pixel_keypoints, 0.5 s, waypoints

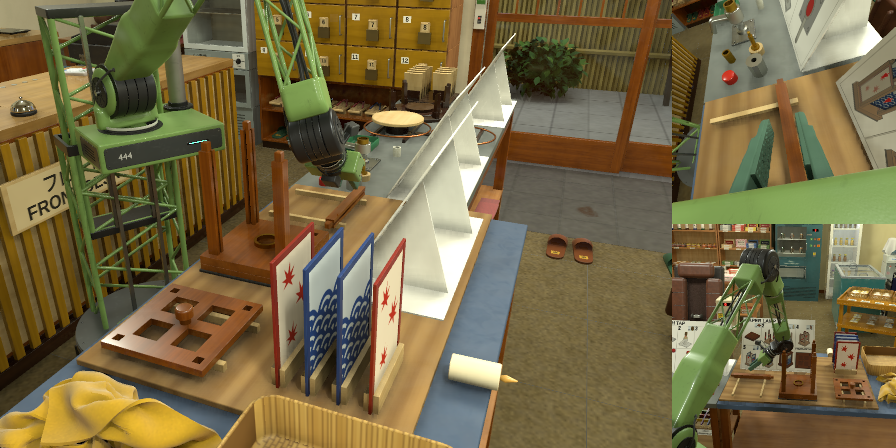R 28 -90 1299, 27 31 91, 93 17 -33, 29. Base. Camera 566, 1 -90 -43

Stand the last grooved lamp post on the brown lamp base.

R497447521501473519522478519 B500500500
